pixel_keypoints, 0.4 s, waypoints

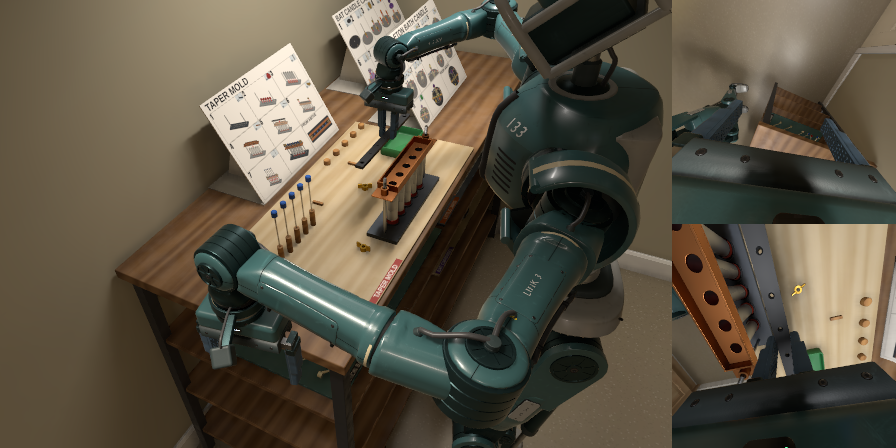R 131 -232 1367, 3 77 63, -88 -28 39, 19. L -113 197 759, 6 76 64, -95 -16 27, 110. Base. Camera 1742, -5 -76 -65

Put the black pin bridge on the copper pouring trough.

R572294433575366439565362437 L405623500 B500500500
